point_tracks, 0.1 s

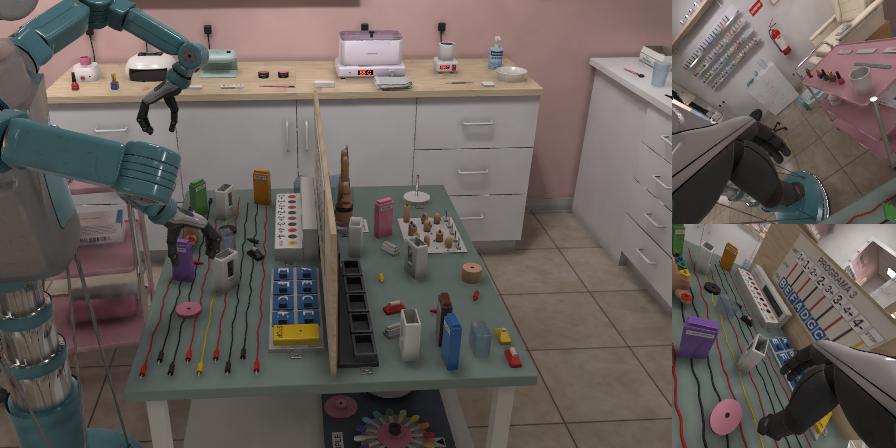R -320 72 1558, 0 89 45, 83 -25 50, 66, tips 15 7 125, 21 87 126, 4 88 126. L -473 -259 1882, 0 89 45, 99 -7 14, 40, tips 15 -19 124, 21 -75 125, 4 -74 125. Base. Camera 921, 0 -89 -45
0: (186.7, 206.7, 1.504)
1: (173.5, 260.4, 1.536)
2: (209.4, 250.0, 1.579)
3: (0.015, 0.007, 0.125)
4: (0.021, 0.087, 0.126)
5: (0.004, 0.088, 0.126)
10: (154.9, 83.3, 1.828)
11: (171.4, 126.4, 1.886)
12: (148.5, 127.5, 1.878)
13: (0.015, -0.019, 0.124)
14: (0.021, -0.075, 0.125)
15: (0.004, -0.074, 0.125)
base: (0.000, 0.000, 0.000)

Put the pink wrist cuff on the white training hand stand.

0: (181.4, 222.6, 1.531)
1: (168.5, 275.0, 1.564)
2: (204.0, 264.6, 1.606)
3: (0.015, 0.006, 0.125)
14: (0.021, -0.074, 0.125)
15: (0.004, -0.075, 0.125)
